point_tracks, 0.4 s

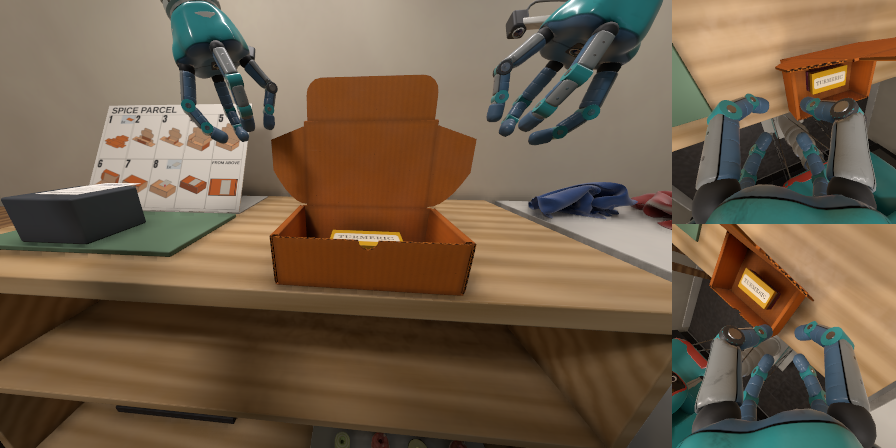R 210 -116 257, -47 80 37, 84 54 -10, 37, tips 0 -26 123, 25 0 123, 0 25 123, -26 0 123. L -123 -129 300, 31 90 30, 83 -42 38, 49, tips 0 32 122, 30 0 123, 0 -30 123, -30 0 123. Base. Camera 161, 0 -94 -33
0: (616.3, -0.4, 0.212)
1: (495.5, 109.7, 0.260)
2: (541.4, 134.4, 0.254)
3: (0.000, -0.026, 0.123)
4: (0.025, 0.000, 0.123)
5: (0.000, 0.025, 0.123)
6: (-0.026, 0.000, 0.123)
10: (198.6, 21.7, 0.264)
11: (267.5, 120.4, 0.313)
12: (216.8, 133.5, 0.287)
13: (0.000, 0.032, 0.122)
14: (0.030, 0.000, 0.123)
15: (0.000, -0.030, 0.123)
16: (-0.030, 0.000, 0.123)
base: (0.000, 0.000, 0.000)

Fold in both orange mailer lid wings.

0: (579.0, 8.2, 0.242)
1: (482.6, 104.5, 0.277)
2: (507.5, 126.8, 0.298)
3: (0.000, -0.024, 0.123)
4: (0.024, 0.000, 0.123)
6: (-0.025, 0.000, 0.123)
10: (201.7, 22.4, 0.280)
11: (269.3, 109.2, 0.310)
12: (230.8, 128.6, 0.319)
13: (0.000, 0.029, 0.122)
14: (0.026, 0.000, 0.122)
15: (0.000, -0.026, 0.122)
16: (-0.026, 0.000, 0.122)
base: (0.000, 0.000, -0.001)
